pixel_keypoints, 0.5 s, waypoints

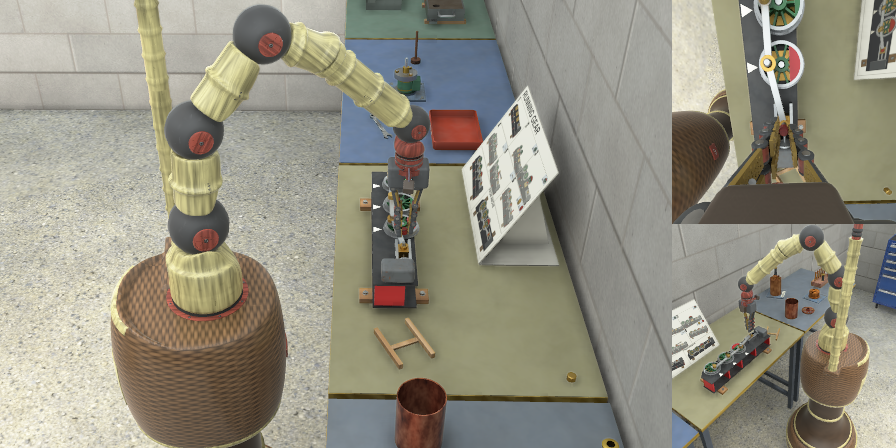R 164 4 1961, 0 80 60, 100 2 -2, 13. Base. Camera 1345, -1 -81 -59

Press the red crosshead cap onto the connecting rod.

R570447503563509502571509502 B500500500
